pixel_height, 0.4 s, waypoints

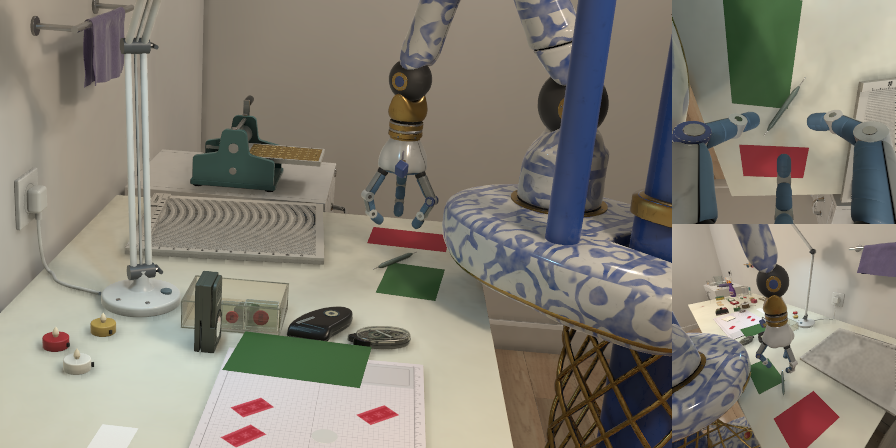R 146 544 1673, 0 100 0, -81 0 58, 59, tips 0 -39 143, 32 19 141, -32 18 141. Camera 632, 2 32 95, 100 -6 0

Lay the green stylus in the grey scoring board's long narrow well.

R399225068500506500503t500499499i502501500m498501500
